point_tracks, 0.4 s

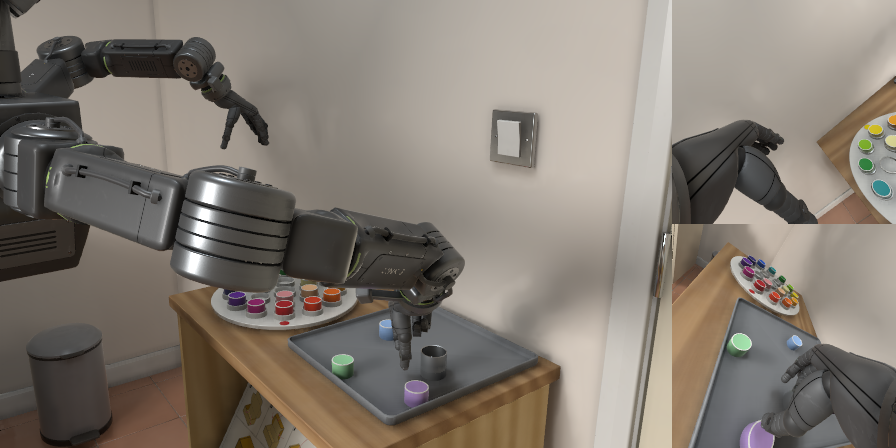R 95 186 866, 1 96 27, -5 -27 96, 27, tips 13 11 104, 12 66 105, 6 36 62, -8 34 55, -18 33 50. L -198 -177 1299, 1 96 27, -82 16 -55, 81, tips 13 10 103, 18 -89 104, 3 -90 105, -11 -90 102, -24 -88 86. Base. Camera 481, -1 -96 -27
0: (402.2, 273.2, 0.833)
1: (403.2, 358.8, 0.843)
2: (397.9, 343.2, 0.888)
3: (0.013, 0.011, 0.104)
4: (0.012, 0.066, 0.105)
5: (0.006, 0.036, 0.062)
6: (-0.008, 0.034, 0.055)
7: (-0.018, 0.033, 0.050)
10: (241.2, 85.3, 1.266)
11: (222.7, 143.8, 1.271)
12: (264.4, 139.8, 1.326)
13: (0.013, 0.010, 0.103)
14: (0.018, -0.089, 0.104)
15: (0.003, -0.090, 0.105)
16: (-0.011, -0.090, 0.102)
17: (-0.024, -0.088, 0.086)
base: (0.000, 0.000, 0.000)

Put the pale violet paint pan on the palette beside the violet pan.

0: (419.5, 293.5, 0.809)
1: (419.4, 381.6, 0.818)
2: (414.7, 364.3, 0.864)
5: (0.006, 0.037, 0.062)
7: (-0.018, 0.033, 0.049)
10: (241.3, 85.3, 1.266)
11: (222.8, 143.9, 1.271)
12: (264.4, 139.8, 1.327)
